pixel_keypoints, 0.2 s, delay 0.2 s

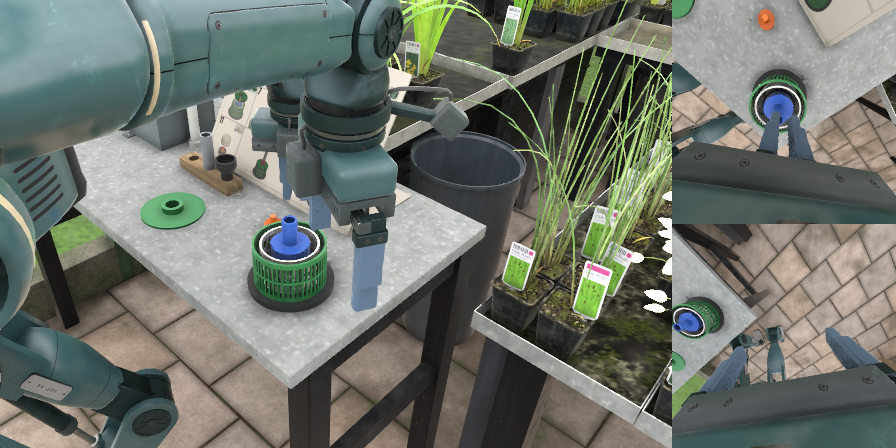R 4 27 532, -2 81 58, 33 56 -76, 110. L -60 -50 859, -2 81 58, 99 8 -8, 13. Base. Camera 1409, 2 -81 -58

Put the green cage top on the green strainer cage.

R508367500 L406310557435417558387418547 B500500500
